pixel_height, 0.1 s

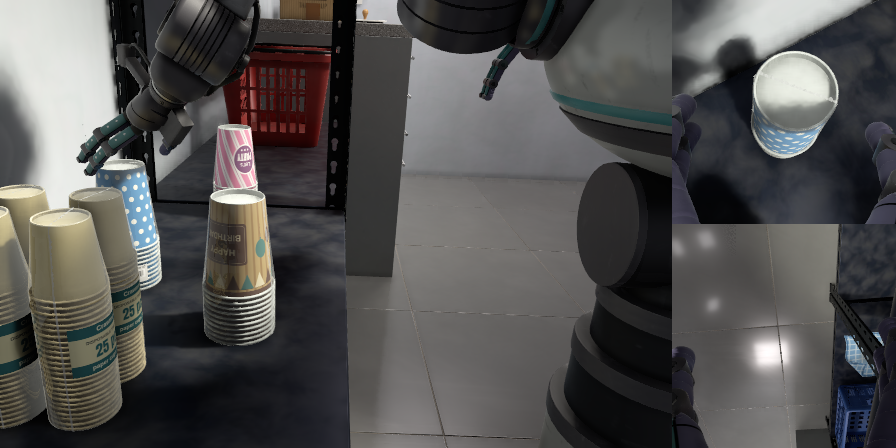R 226 61 646, 0 100 0, -100 0 0, 83, tips 0 -50 96, 8 49 97, -8 49 97. L -210 134 563, -57 71 42, 59 0 81, 80, tips 0 46 96, 8 -46 97, -8 -46 97. Camera 290, 1 34 94, 100 -4 0

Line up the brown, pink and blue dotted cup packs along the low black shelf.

R528092229 L124176129500501500499t500500500i500500500m500500500
